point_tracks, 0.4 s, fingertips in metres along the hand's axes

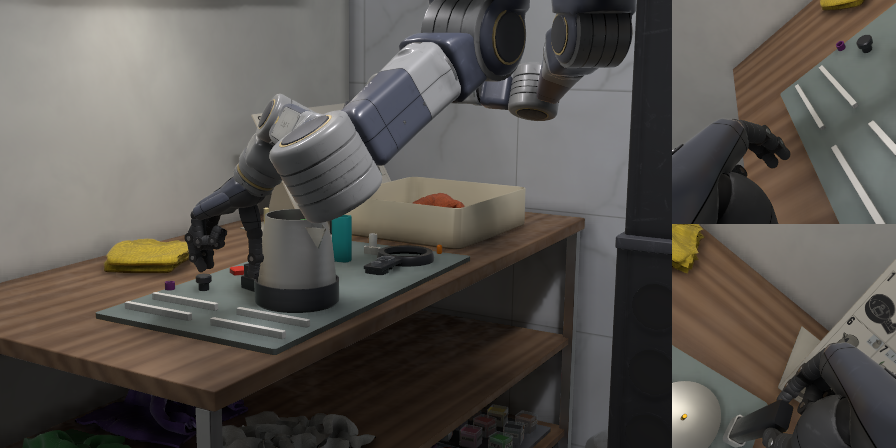R 1 -77 2051, 1 98 19, -83 -10 54, 13, tips 15 27 124, 15 66 126, 7 44 74, -10 40 66, -22 39 60. L -153 58 1410, -1 98 20, 86 11 -50, 69, tips 15 -5 124, 23 -89 125, 6 -89 125, -10 -41 66, -22 -39 60. Base. Camera 456, -1 -98 -20
0: (335.1, 128.4, 2.028)
1: (342.0, 186.7, 2.042)
2: (329.0, 185.4, 2.060)
3 thumb: (0.015, 0.027, 0.124)
4 index: (0.015, 0.066, 0.126)
5 middle: (0.007, 0.044, 0.074)
6 ring: (-0.010, 0.040, 0.066)
7 little: (-0.022, 0.039, 0.060)
10: (226.6, 181.0, 1.386)
11: (253.2, 267.9, 1.388)
12: (203.5, 259.9, 1.432)
13 thumb: (0.015, -0.005, 0.124)
14 index: (0.023, -0.089, 0.125)
15 middle: (0.006, -0.089, 0.125)
16 ring: (-0.010, -0.041, 0.066)
17 little: (-0.022, -0.039, 0.060)
base: (0.000, 0.000, 0.000)

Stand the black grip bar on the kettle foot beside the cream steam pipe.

0: (335.1, 126.5, 2.027)
1: (339.5, 184.6, 2.045)
2: (331.5, 183.8, 2.056)
3 thumb: (0.017, 0.047, 0.118)
4 index: (0.018, 0.047, 0.119)
5 middle: (0.007, 0.044, 0.070)
6 ring: (-0.010, 0.040, 0.062)
7 little: (-0.020, 0.039, 0.057)
10: (226.5, 181.0, 1.386)
11: (253.2, 268.0, 1.387)
12: (203.4, 260.0, 1.432)
16 ring: (-0.010, -0.041, 0.067)
